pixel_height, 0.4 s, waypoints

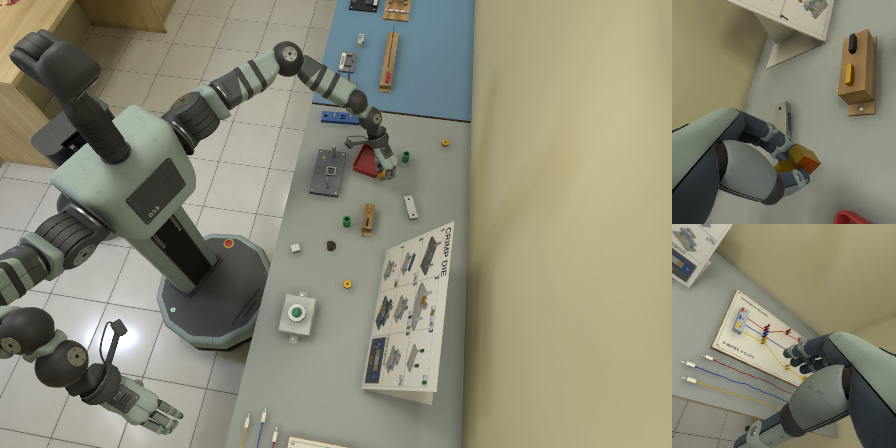R -343 855 62, 0 100 0, 83 0 -55, 81, tips 13 -10 103, 18 89 104, 3 90 105, -11 90 102. L 142 1165 770, 0 100 0, -63 0 78, 11, tips 13 -27 104, 19 -50 106, 6 -51 105, -8 -36 47. Base. Camera 1241, -1 89 45, 100 1 0

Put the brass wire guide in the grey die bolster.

R156401387500500500500 L344166072500449500489t502486495i499507497m499507497r500500500 B500500500
